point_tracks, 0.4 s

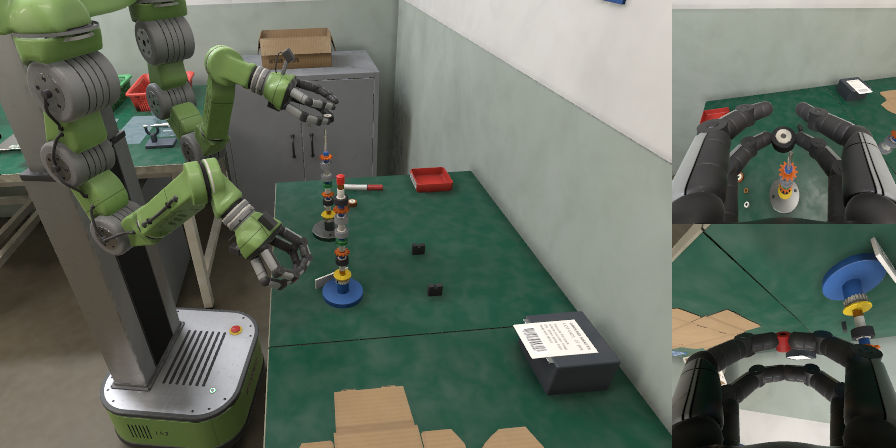R -66 100 859, 70 71 12, 39 -52 76, 7, tips 18 -11 130, 18 12 130, -18 5 129, -18 -5 130. L -18 -260 1029, 92 38 7, -16 54 -82, 22, tips 18 19 146, 18 -19 147, -18 -20 147, -18 20 147. Base. Camera 678, -2 -84 -55
0: (254.8, 231.1, 0.844)
1: (296.9, 279.9, 0.848)
2: (303.3, 271.3, 0.869)
3: (0.018, -0.011, 0.130)
4: (0.018, 0.012, 0.130)
5: (-0.018, 0.005, 0.129)
6: (-0.018, -0.005, 0.130)
10: (278.2, 87.9, 1.020)
11: (325.6, 112.1, 1.011)
12: (328.8, 105.9, 1.046)
13: (0.018, 0.019, 0.146)
14: (0.018, -0.019, 0.147)
15: (-0.018, -0.020, 0.147)
16: (-0.018, 0.020, 0.147)
base: (0.000, 0.000, 0.000)

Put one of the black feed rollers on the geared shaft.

0: (254.6, 231.0, 0.844)
1: (297.5, 278.7, 0.851)
2: (302.3, 272.3, 0.866)
3: (0.018, 0.004, 0.120)
4: (0.021, -0.014, 0.108)
5: (-0.018, -0.019, 0.110)
6: (-0.018, 0.019, 0.111)
10: (275.2, 95.8, 1.021)
11: (322.6, 119.9, 1.012)
12: (325.9, 113.5, 1.047)
14: (0.018, -0.019, 0.146)
15: (-0.018, -0.015, 0.145)
16: (-0.018, 0.014, 0.145)
